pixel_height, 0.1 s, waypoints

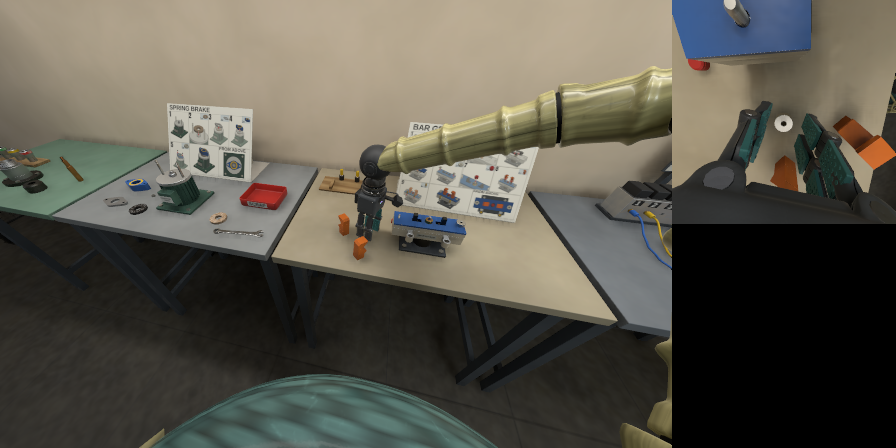R 104 493 527, 1 100 0, -55 1 -83, 42. Base. Camera 532, 0 67 74, 100 0 0

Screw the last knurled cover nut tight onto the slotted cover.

R367230030500501500500 B500500500
